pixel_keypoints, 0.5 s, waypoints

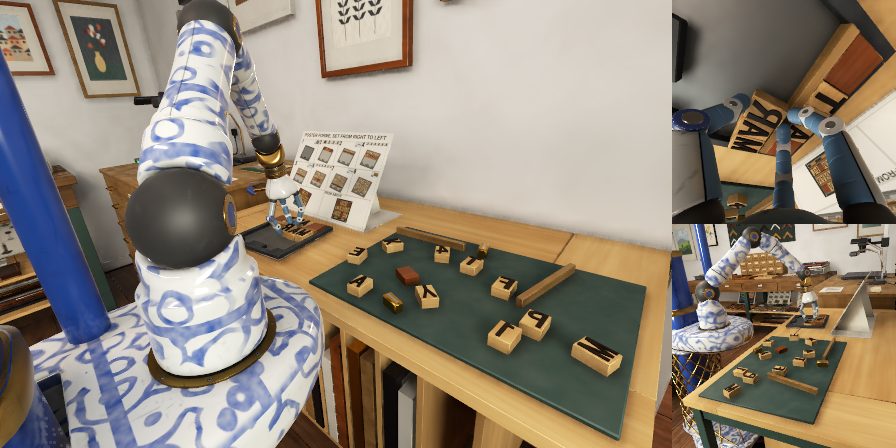R -133 -7 950, 20 86 48, 59 -49 64, 35, tips 0 -50 146, 12 7 148, -12 6 148. Base. Camera 372, -7 -93 -36

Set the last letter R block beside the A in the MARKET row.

R443440500447503497462487503t500492500i502501500m499502500 B500500500
